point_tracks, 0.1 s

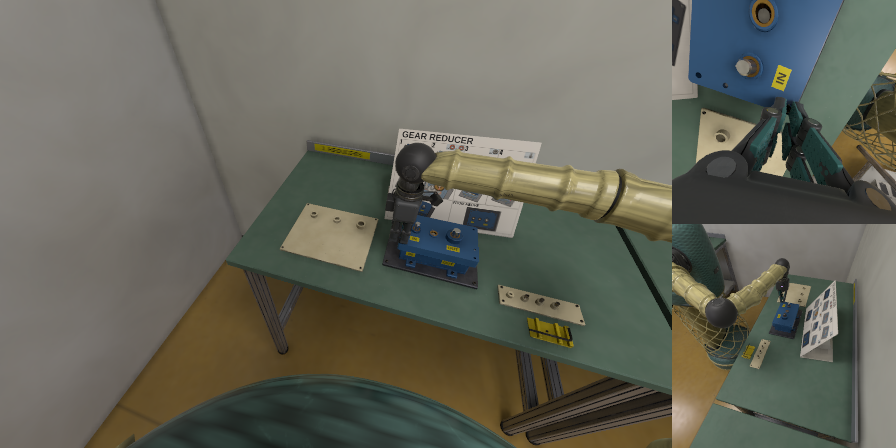R 176 30 755, 1 70 71, -25 69 -68, 8. Base. Camera 669, 0 -70 -72
0: (405.8, 201.2, 0.670)
1: (398.7, 230.4, 0.765)
2: (397.8, 237.5, 0.746)
base: (0.000, 0.000, 0.000)

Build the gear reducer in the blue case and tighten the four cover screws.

0: (405.9, 201.2, 0.670)
1: (398.7, 231.4, 0.762)
2: (398.1, 236.6, 0.749)
